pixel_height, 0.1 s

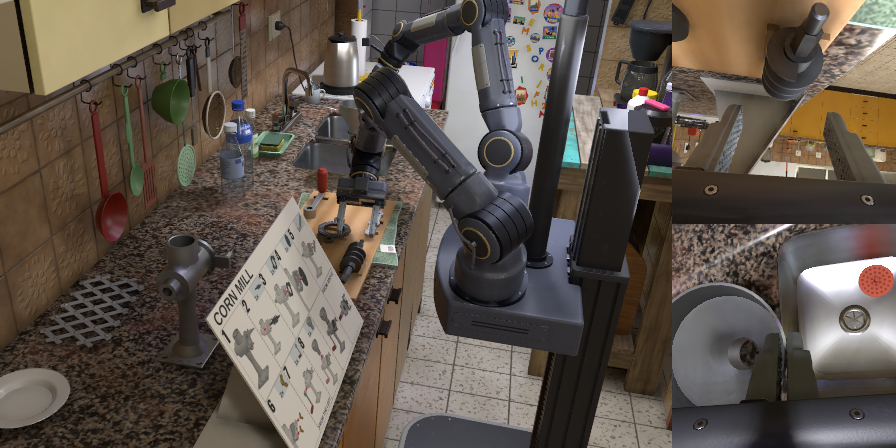R 93 642 2007, -53 85 -2, 22 16 96, 4. L 66 760 1441, -13 57 -81, 99 3 -15, 62. Base. Camera 853, 1 46 89, 100 -3 0

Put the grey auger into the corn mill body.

R364100208508501497496 L357230087491509501500 B500500500
